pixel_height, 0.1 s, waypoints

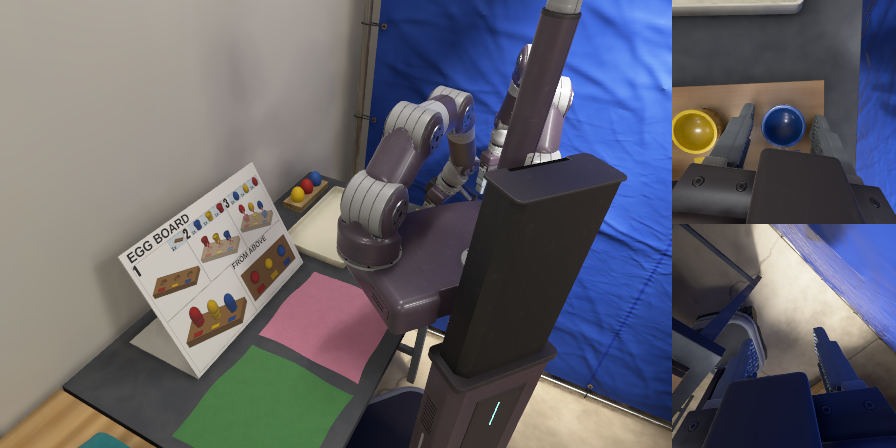R 529 794 1314, 0 100 -1, 91 1 41, 62. L 312 817 1178, -26 94 22, 65 0 76, 62. Base. Camera 864, 3 59 81, 100 -5 0

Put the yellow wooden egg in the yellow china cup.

R488186070501501500500 L426212053500499500500 B501500499
